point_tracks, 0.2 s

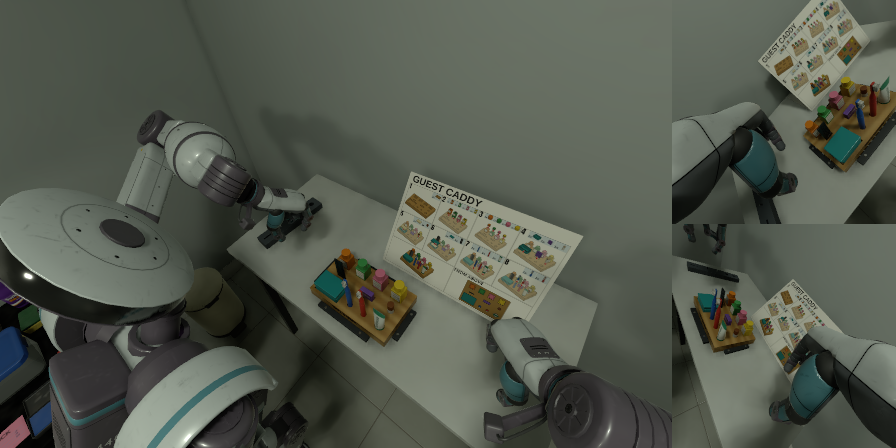R 281 250 522, 14 65 75, 10 -76 64, 38, tips 21 18 153, 21 98 155, 9 54 93. L -117 19 817, 0 63 78, -85 41 -33, 28, tips 22 -25 153, 22 -91 155, 8 -54 92. Camera 1634, -13 -65 -74
0: (519.7, 343.1, 0.432)
1: (501.7, 385.9, 0.503)
2: (493.6, 350.3, 0.540)
3: (0.021, 0.018, 0.153)
4: (0.021, 0.098, 0.155)
5: (0.009, 0.054, 0.093)
10: (286.1, 199.2, 0.724)
11: (283.9, 233.5, 0.809)
12: (299.7, 226.2, 0.825)
13: (0.022, -0.025, 0.153)
14: (0.022, -0.091, 0.155)
15: (0.008, -0.054, 0.092)

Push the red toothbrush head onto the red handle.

0: (519.6, 343.1, 0.432)
1: (501.7, 386.1, 0.503)
2: (493.5, 350.6, 0.540)
3: (0.022, 0.018, 0.153)
4: (0.022, 0.098, 0.155)
5: (0.009, 0.054, 0.092)
10: (269.6, 190.3, 0.751)
11: (271.3, 224.5, 0.837)
12: (287.4, 218.6, 0.847)
13: (0.021, -0.024, 0.153)
14: (0.021, -0.091, 0.155)
